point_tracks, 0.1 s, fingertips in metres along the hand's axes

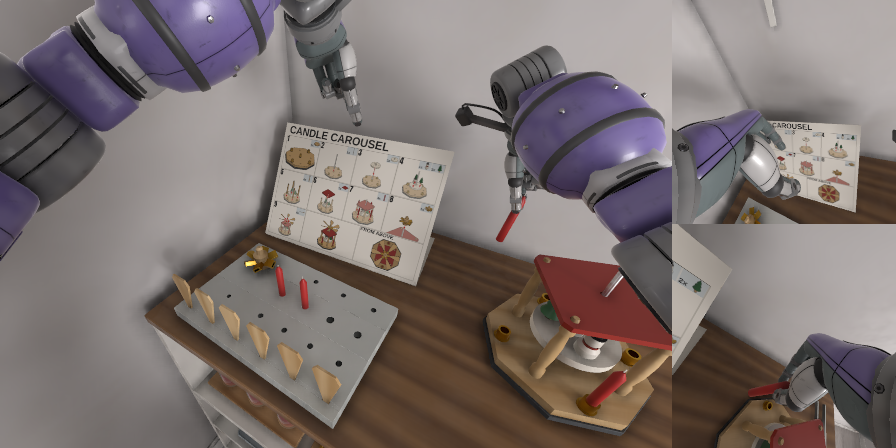R 331 -36 544, 8 94 32, 69 -29 66, 2, tips 16 34 124, 16 58 125, 7 44 63, -10 42 56. L 26 -180 474, 32 74 59, 11 59 -80, 32, tips 15 -15 124, 15 -80 126, 6 -44 74, -10 -40 66. Base. Head 9 36. Camera 1315, 0 -81 -59
0: (526.5, 133.9, 0.505)
1: (516.3, 204.4, 0.536)
2: (519.8, 201.5, 0.551)
3 thumb: (0.016, 0.034, 0.124)
4 index: (0.016, 0.058, 0.125)
5 middle: (0.007, 0.044, 0.063)
6 ring: (-0.010, 0.042, 0.056)
10: (325.2, 22.2, 0.402)
11: (354.0, 113.7, 0.453)
12: (348.8, 104.1, 0.494)
13 thumb: (0.015, -0.015, 0.124)
14 index: (0.015, -0.080, 0.126)
15 middle: (0.006, -0.044, 0.074)
16 ring: (-0.010, -0.040, 0.066)
base: (0.000, 0.000, 0.000)
head: (0.155, 0.633)

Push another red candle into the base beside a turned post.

0: (558.6, 154.0, 0.502)
1: (546.5, 223.9, 0.533)
2: (552.7, 221.5, 0.541)
3 thumb: (0.017, 0.044, 0.121)
4 index: (0.018, 0.048, 0.122)
10: (325.2, 22.2, 0.402)
11: (354.1, 113.7, 0.453)
12: (348.9, 104.0, 0.494)
13 thumb: (0.015, -0.014, 0.124)
15 middle: (0.006, -0.043, 0.074)
16 ring: (-0.010, -0.041, 0.066)
